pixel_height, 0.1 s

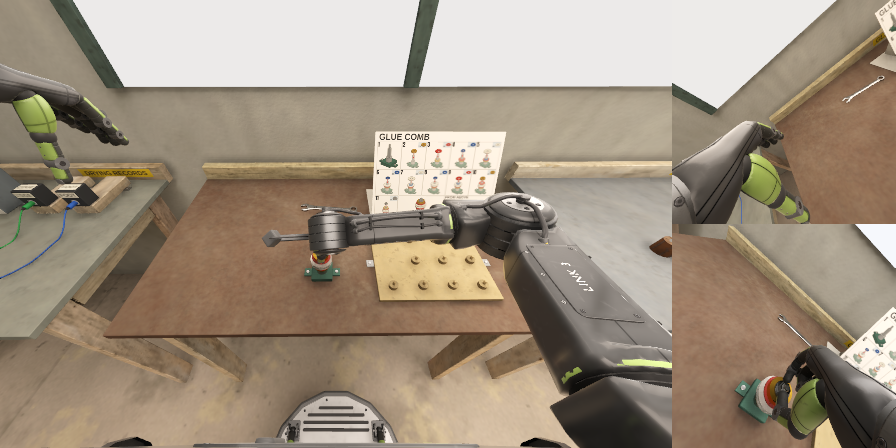R -40 478 355, -1 100 0, -9 -1 100, 5, tips 18 33 106, 18 61 108, 7 45 62, -10 43 56, -22 42 51. L -389 183 330, 0 100 0, 0 0 -100, 96, tips 15 12 123, 21 -106 124, 4 -106 125, -13 -107 122, -28 -104 102. Base. Head 0 46. Camera 563, 0 72 69, 100 0 0

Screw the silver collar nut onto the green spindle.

R320252084499555500495t501506498i501493496m500499501r500500500l501499501 L093154381500500500500 B500500500
